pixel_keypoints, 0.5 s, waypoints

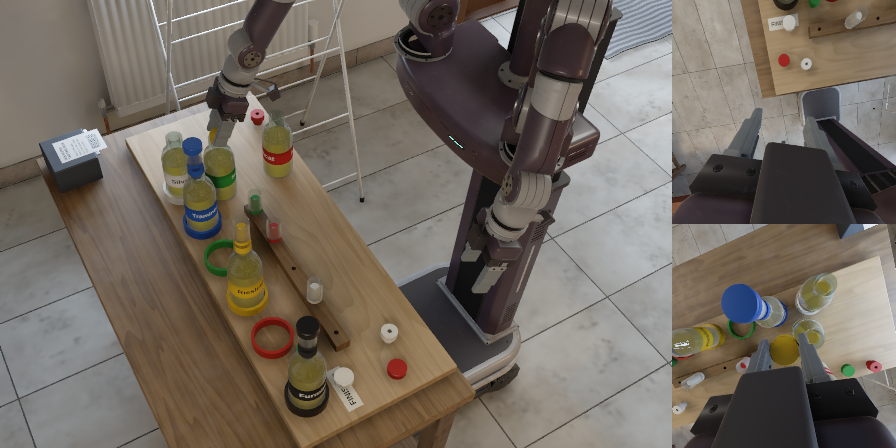R -257 -196 1720, -36 69 63, -36 -73 59, 40. L 252 85 1426, -24 64 73, -17 -77 62, 60. Base. Camera 1478, 4 -64 -77

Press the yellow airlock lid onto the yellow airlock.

R412367406406453408392431403 L664505500632542500644596500 B500500500
